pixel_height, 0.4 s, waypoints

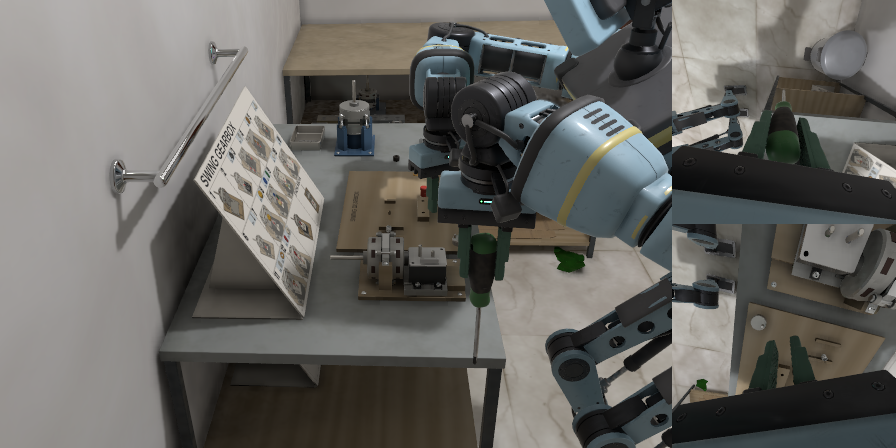R 172 621 1113, -1 100 0, -92 -1 -39, 17. L 165 484 701, 1 100 0, -98 1 21, 31. Base. Camera 721, -2 51 86, 100 3 0

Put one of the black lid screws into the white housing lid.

R442189092500561500500 L481266237500500500469 B500500500
